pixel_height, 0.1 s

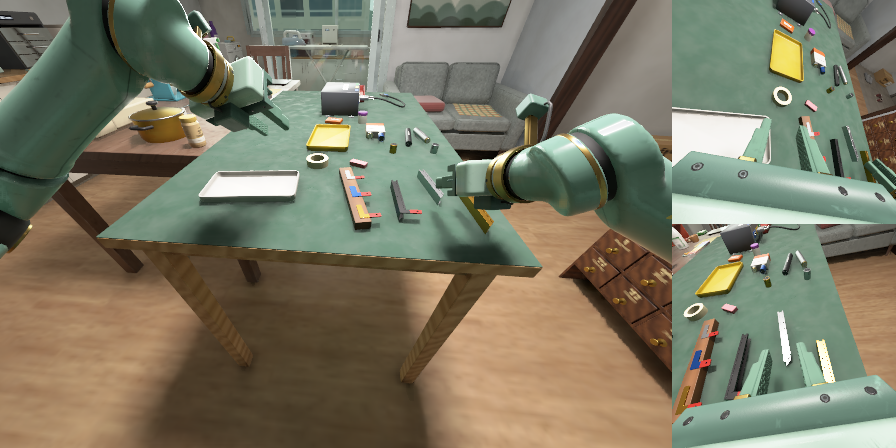R 219 216 366, -8 56 83, 100 0 9, 35. L -116 134 429, 36 65 68, 93 -30 -21, 36. Camera 278, 0 66 75, 100 0 0

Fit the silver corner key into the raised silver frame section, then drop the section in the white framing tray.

R452181062500500500500 L282118150499485511500
